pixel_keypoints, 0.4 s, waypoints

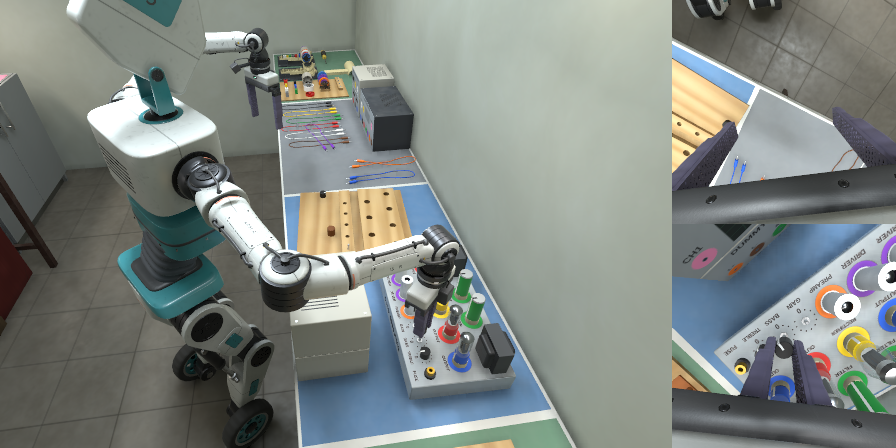R 201 238 952, 2 77 64, 62 -51 59, 23. L -240 -365 1425, 1 77 64, -69 -46 56, 128. Base. Camera 916, -1 -77 -64

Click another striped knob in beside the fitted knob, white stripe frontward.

R591608513582662519586654505 L426292500 B500500500
